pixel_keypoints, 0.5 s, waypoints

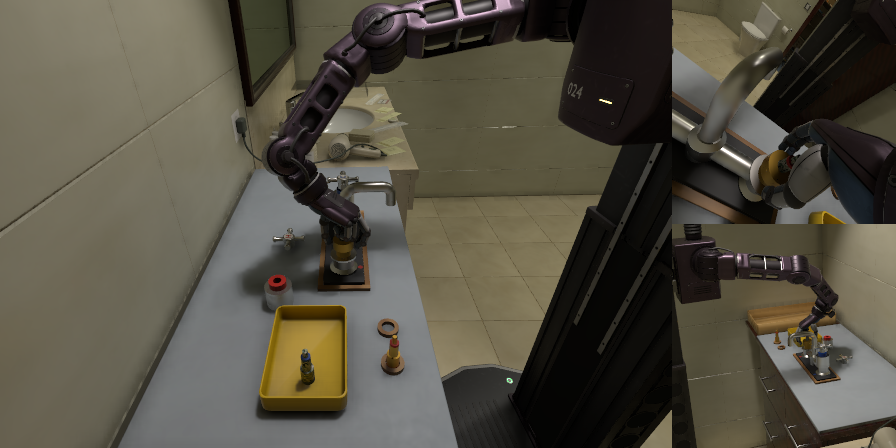R 14 33 703, 3 84 55, 99 5 -14, 46, tips 13 10 104, 20 69 105, 5 69 105, -9 34 56, -18 33 50. Base. Camera 1321, -3 -84 -54

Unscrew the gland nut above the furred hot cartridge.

R506440500502510527512536472t500500500i501500500m500500500r500500500l500500500 B500500500
